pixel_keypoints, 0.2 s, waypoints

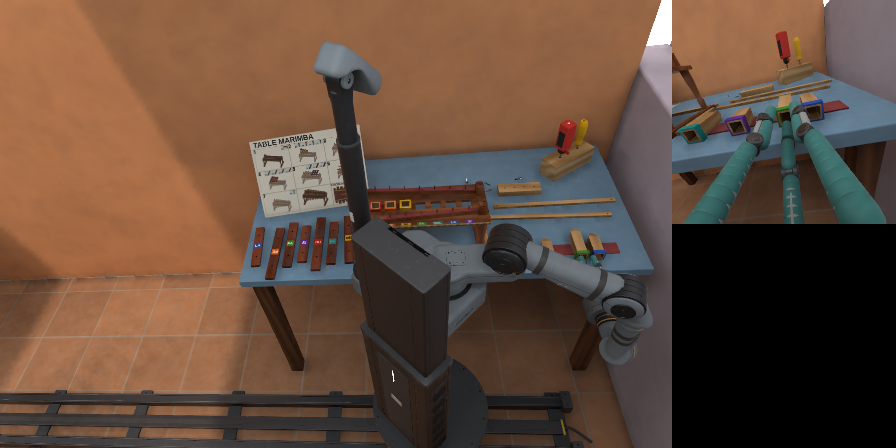R 787 119 1500, 6 -74 67, 78 -38 -50, 26. Base. Camera 1329, -15 -67 -73

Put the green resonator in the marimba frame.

R759602502741558502756550502 B500500500
